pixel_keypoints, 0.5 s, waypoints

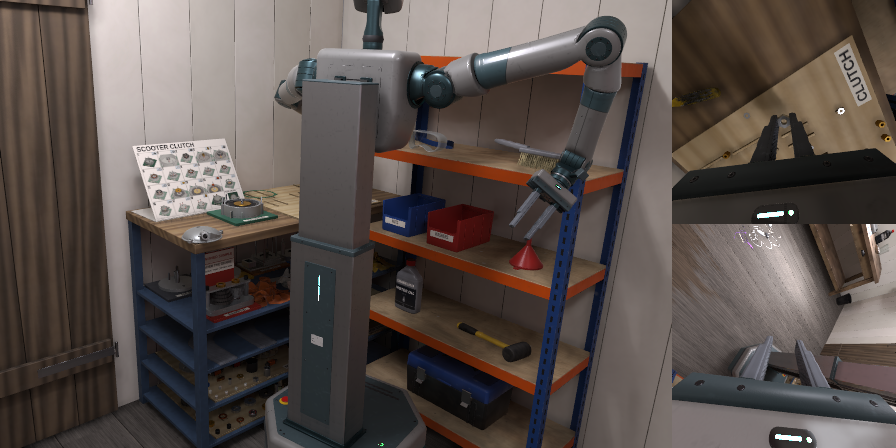R 507 15 1554, -64 75 -15, -76 -65 -2, 42. L 39 -178 2609, -4 96 29, 33 29 -90, 21. Base. Camera 1470, 4 -96 -28

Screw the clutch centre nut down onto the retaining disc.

R709458499692519500673494500 L487394459487435464484434454 B500500500
